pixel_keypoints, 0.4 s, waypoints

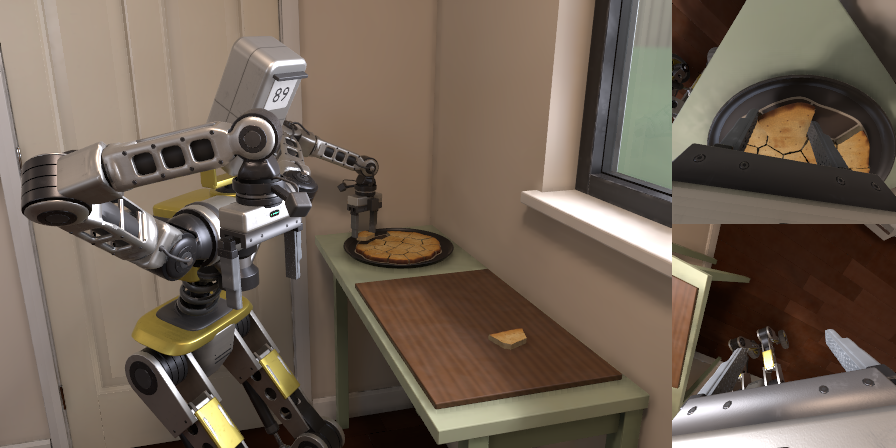R -99 83 835, 2 95 31, -58 26 -77, 110. L 88 24 1897, -3 96 26, 72 -16 68, 69. Base. Camera 650, -2 -95 -31

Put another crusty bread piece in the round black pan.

R424464500458566501396613500 L528462502535513500518520503 B500500500
